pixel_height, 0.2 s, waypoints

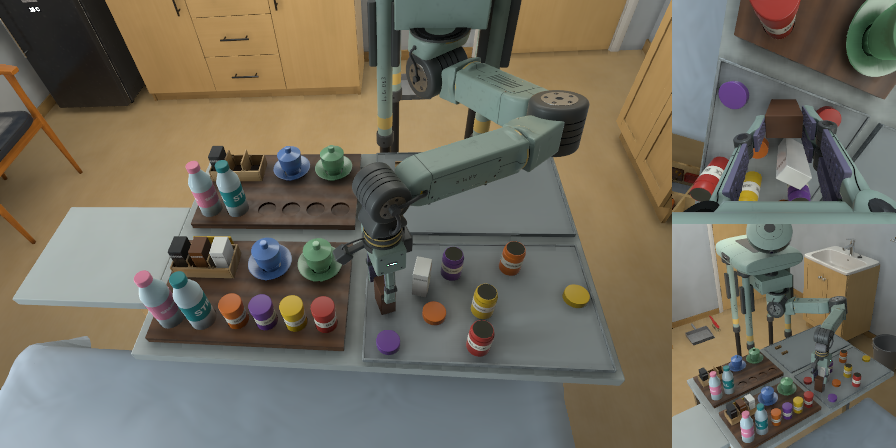R 21 719 464, 0 100 0, -26 0 96, 43. Base. Camera 804, -8 76 65, 100 10 0

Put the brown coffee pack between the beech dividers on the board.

R383276105500500500498 B500500500
